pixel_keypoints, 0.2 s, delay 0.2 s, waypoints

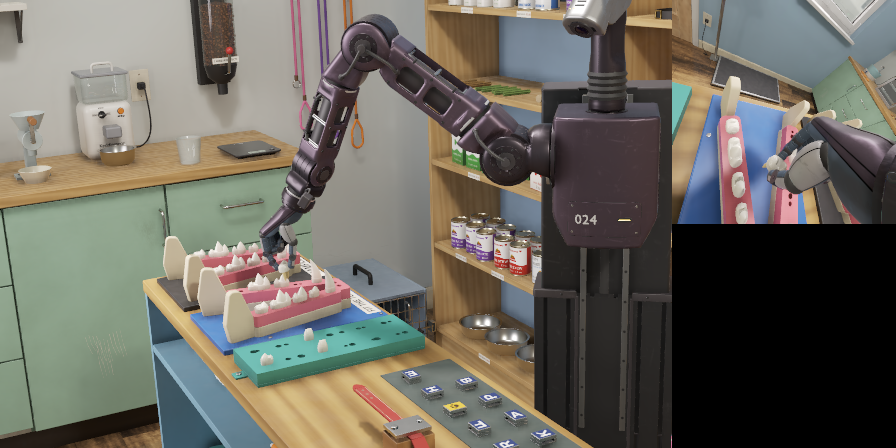R -101 76 1921, 20 95 23, -96 14 25, 8, tips 14 25 105, 13 53 106, 6 37 58, -8 34 51, -18 33 46. Base. Camera 712, -5 -96 -27

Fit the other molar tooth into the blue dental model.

R413467515423557511418555515t499505499i501494498m500500500r500500500l500500500 B500500500
